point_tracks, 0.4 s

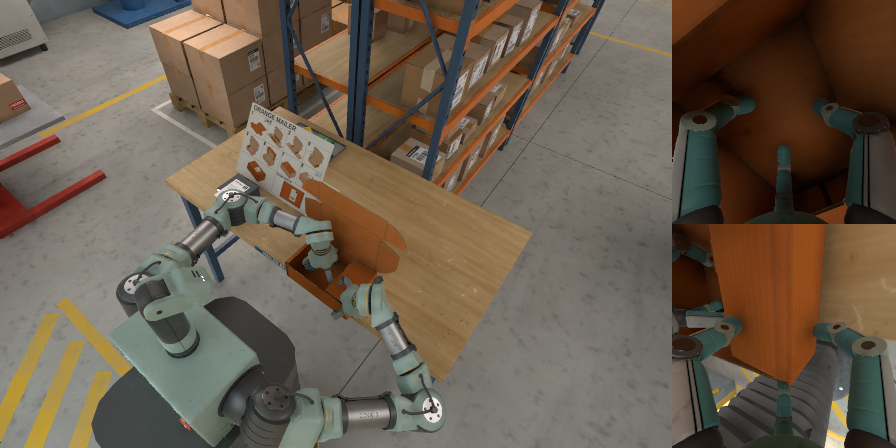R 31 243 1223, -26 21 94, 22 96 -16, 84, tips 0 -60 146, 39 22 146, -39 22 146. L -37 161 1344, 6 58 81, 63 -65 42, 74, tips 0 45 147, 42 -20 146, -38 -22 146. Base. Camera 1952, 1 -64 -76
0: (357.1, 300.1, 1.110)
1: (341.3, 284.8, 1.231)
2: (348.8, 318.0, 1.215)
3: (0.000, -0.060, 0.146)
4: (0.039, 0.022, 0.146)
5: (-0.039, 0.022, 0.146)
10: (321.2, 252.1, 1.246)
11: (333.0, 260.7, 1.363)
12: (315.2, 280.0, 1.324)
13: (0.000, 0.045, 0.147)
14: (0.042, -0.020, 0.146)
15: (-0.038, -0.022, 0.146)
base: (0.000, 0.000, 0.000)

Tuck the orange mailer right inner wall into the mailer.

0: (353.0, 294.4, 1.121)
1: (339.6, 285.2, 1.247)
2: (349.4, 318.0, 1.216)
3: (0.000, -0.063, 0.148)
10: (320.7, 253.1, 1.250)
11: (332.9, 261.3, 1.368)
12: (314.7, 281.2, 1.328)
14: (0.041, -0.022, 0.148)
15: (-0.041, -0.025, 0.148)
